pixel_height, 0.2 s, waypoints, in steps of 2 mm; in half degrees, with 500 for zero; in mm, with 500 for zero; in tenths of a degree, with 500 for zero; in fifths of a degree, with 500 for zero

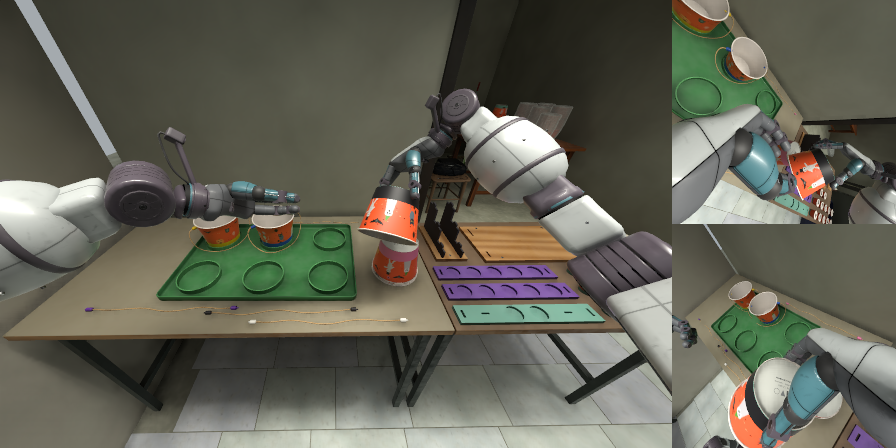R 163 286 551, -33 68 -65, -47 48 74, 114, tips 21 -11 153, 30 124 155, 6 123 155. L -101 245 438, 99 10 10, 14 -66 -74, 40, tips 21 -28 153, 34 -88 154, 9 -88 154. Base. Head 0 35. Camera 1414, 0 57 82, 100 0 0

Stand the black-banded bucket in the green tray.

R391195564480535514484t500509502i500496502m501495500 L295201584499500500501t500501500i500500501m500500501 B500500500
